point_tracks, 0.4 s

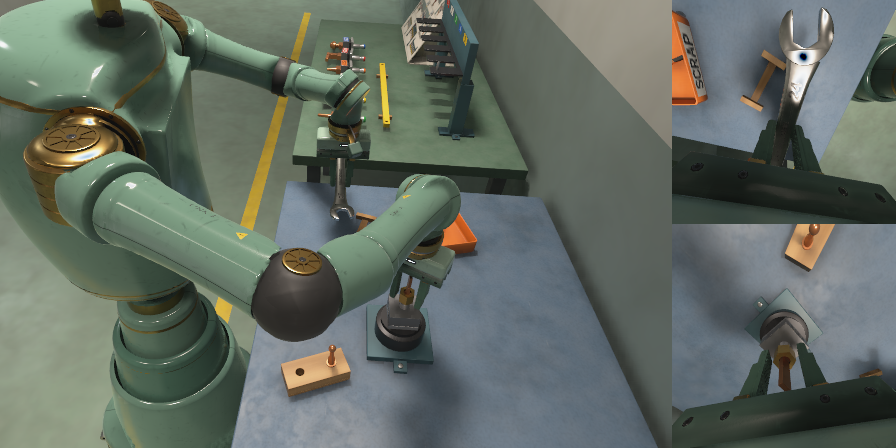R 123 124 819, -4 75 66, -86 -37 36, 36. L 10 -98 1059, -5 75 66, -100 -4 -3, 23. Base. Camera 740, 5 -75 -65
0: (417.1, 244.6, 0.739)
1: (420.9, 301.1, 0.809)
2: (391.5, 287.5, 0.829)
10: (343.1, 132.5, 0.980)
11: (330.0, 178.9, 1.058)
12: (349.1, 179.8, 1.059)
base: (0.000, 0.000, 0.000)

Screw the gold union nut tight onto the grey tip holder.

0: (416.4, 244.5, 0.739)
1: (419.2, 288.9, 0.828)
2: (391.9, 299.1, 0.809)
10: (343.0, 132.1, 0.979)
11: (335.0, 178.8, 1.058)
12: (344.1, 179.2, 1.058)
